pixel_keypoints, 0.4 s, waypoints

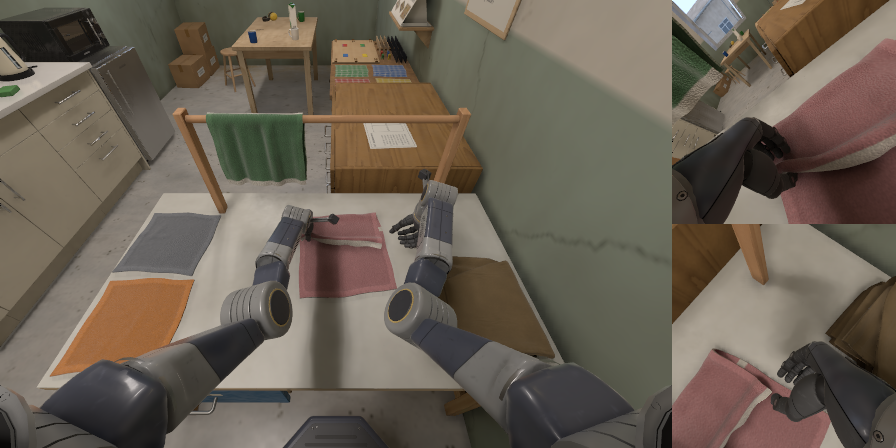R 196 27 839, -64 35 68, 76 29 57, 25, tips 15 27 124, 21 67 126, 4 67 125, -13 68 122, -27 69 109. L -96 33 931, 0 64 77, 6 76 -64, 27, tips 15 -26 124, 21 -67 125, 4 -68 125, -12 -69 122, -28 -70 109. Base. Head 0 48. Camera 1535, 0 -67 -74

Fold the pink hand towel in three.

R594491500555507497566515503t500500500i500500500m500500500r500500500l500500500 L469480500472530486472501513t500520500i500471499m500473499r500481500l500479499 B500500500 E500500
